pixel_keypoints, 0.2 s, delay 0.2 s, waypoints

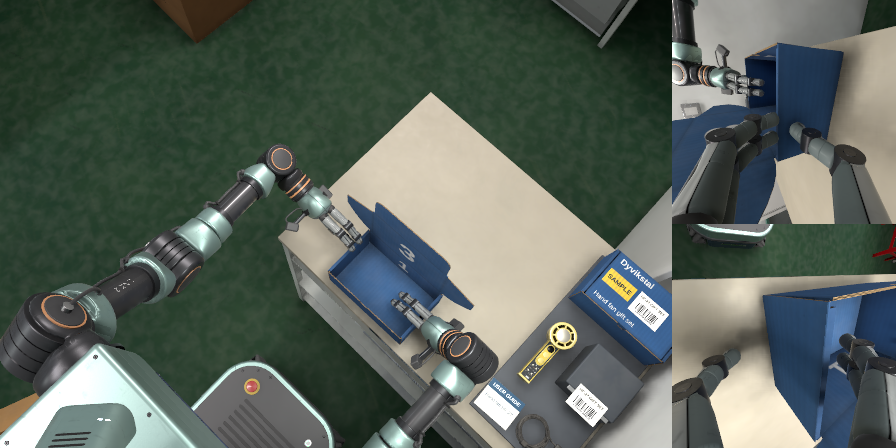R 178 211 1368, -29 -13 95, -62 -73 -29, 108, tips 0 -57 144, 12 68 147, -12 68 146. L 33 39 1383, 68 71 18, -25 -1 97, 11, tips 0 15 145, 12 -13 146, -12 -13 146. Base. Camera 2234, 0 -28 -96

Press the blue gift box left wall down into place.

R607675511600683512562615507t500466491i500501500m500501500 L477468508512528505515527513t500500500i500523490m500507498 B500500500
